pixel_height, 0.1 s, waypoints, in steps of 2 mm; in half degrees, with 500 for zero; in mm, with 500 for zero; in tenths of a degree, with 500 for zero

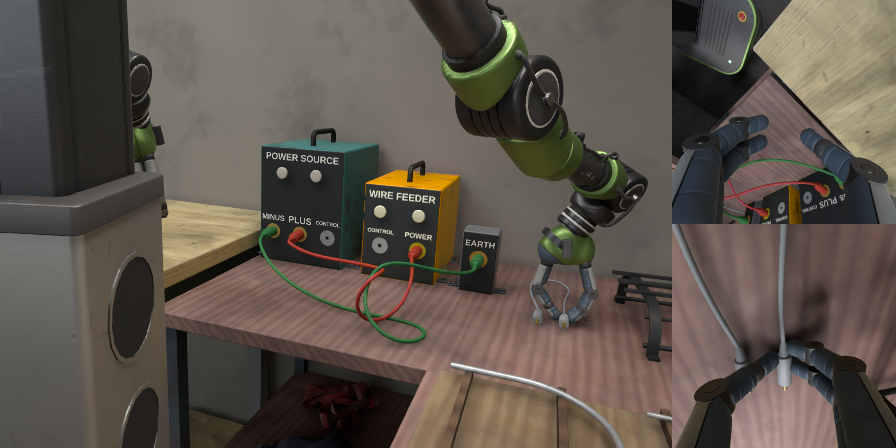R 413 351 870, 5 99 -15, 94 -10 -34, 8, tips 0 -14 145, 12 11 146, -12 13 146. L -303 195 894, 19 98 8, -34 -1 94, 33, tips 0 26 145, 12 -24 147, -12 -24 147. Base. Camera 1219, 1 23 97, 100 -4 0

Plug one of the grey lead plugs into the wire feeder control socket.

R563313433500501500492t500527484i500480489m500478489 L154206512500499499499t500500499i500499500m500499500 B500500500
